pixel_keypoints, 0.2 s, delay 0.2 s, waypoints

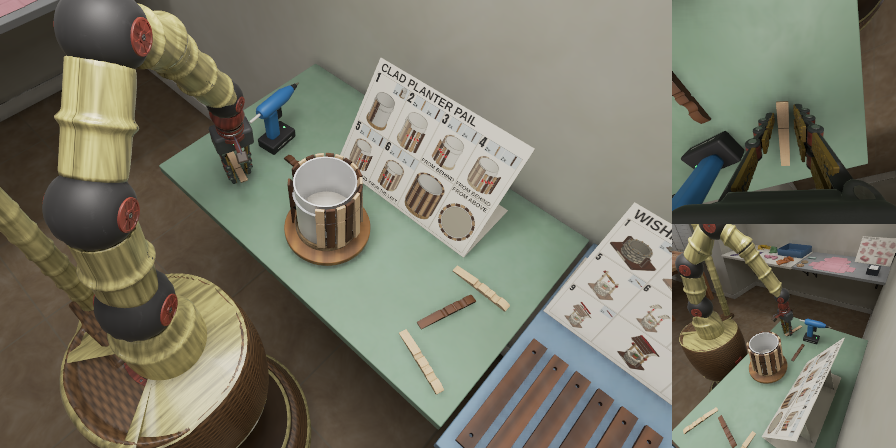R -254 -142 1263, -6 45 89, -89 37 -25, 32. Base. Camera 1001, 0 -55 -83

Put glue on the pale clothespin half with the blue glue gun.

R383353478409393478376413468 B500500500
